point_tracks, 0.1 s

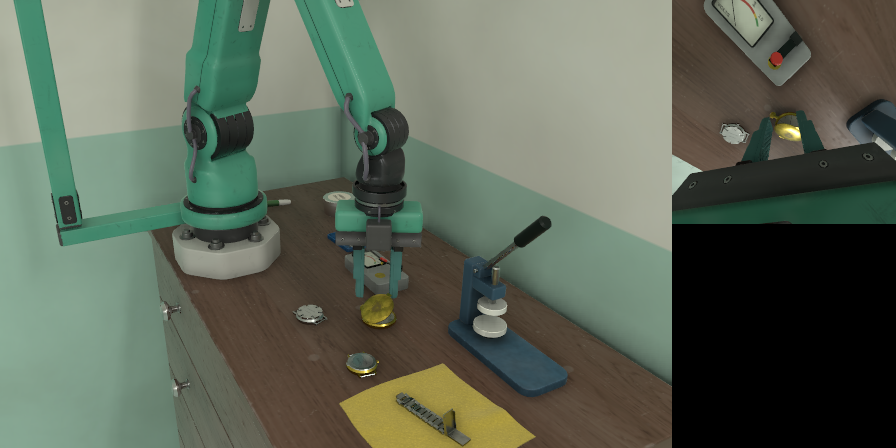R 56 87 855, 0 91 41, 100 2 -6, 35. Camera 465, 0 -92 -40
0: (378.1, 205.5, 0.807)
1: (355.8, 285.4, 0.857)
2: (395.6, 286.6, 0.854)

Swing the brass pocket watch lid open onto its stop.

0: (373.1, 196.6, 0.791)
1: (349.5, 277.9, 0.843)
2: (389.9, 279.5, 0.840)
